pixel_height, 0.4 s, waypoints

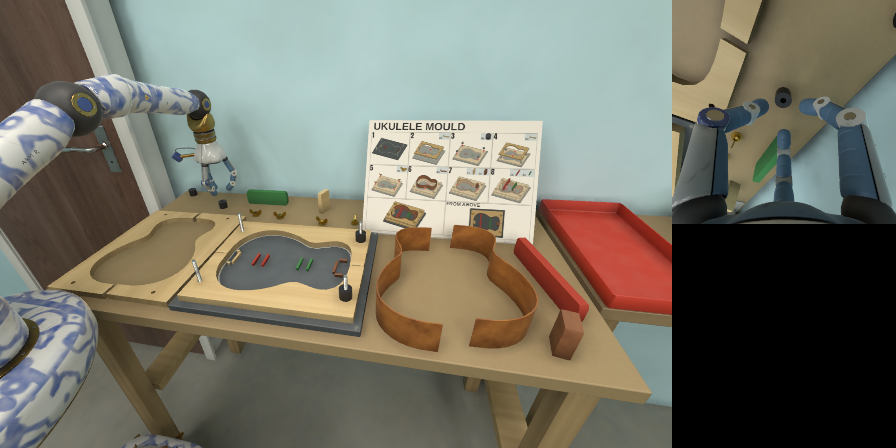R -387 394 915, 1 100 2, 21 -2 98, 41, tips 0 -28 146, 25 14 146, -24 14 146. Base. Camera 463, -2 51 86, 100 4 0

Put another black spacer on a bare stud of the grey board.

R222202016500500500499t500500500i500500500m500500500 B500500500
